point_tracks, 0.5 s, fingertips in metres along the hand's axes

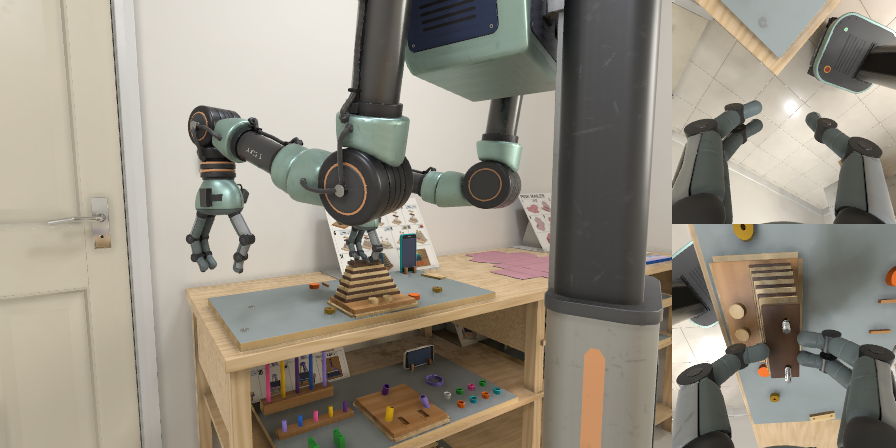R 75 100 1029, 1 99 12, -47 -11 88, 27, tips 0 -23 129, 12 21 131, -12 21 131. L -202 69 698, 2 100 10, 92 2 -39, 48, tips 0 33 146, 12 -32 146, -12 -32 146. Base. Camera 326, -2 -99 -10
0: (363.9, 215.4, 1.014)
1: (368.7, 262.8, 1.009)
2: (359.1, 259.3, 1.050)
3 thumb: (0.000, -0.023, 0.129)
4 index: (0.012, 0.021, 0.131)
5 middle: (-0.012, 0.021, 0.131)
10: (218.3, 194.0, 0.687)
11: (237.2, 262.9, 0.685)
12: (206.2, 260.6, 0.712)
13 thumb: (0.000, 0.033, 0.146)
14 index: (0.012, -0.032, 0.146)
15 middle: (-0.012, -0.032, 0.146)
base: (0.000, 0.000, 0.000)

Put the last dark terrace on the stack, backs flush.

0: (364.0, 216.5, 1.015)
1: (367.3, 263.3, 1.015)
2: (360.6, 260.9, 1.044)
3 thumb: (0.000, -0.023, 0.128)
4 index: (0.012, 0.020, 0.131)
5 middle: (-0.012, 0.020, 0.131)
10: (218.3, 194.0, 0.687)
11: (237.4, 262.9, 0.685)
12: (206.0, 260.6, 0.712)
13 thumb: (0.000, 0.033, 0.145)
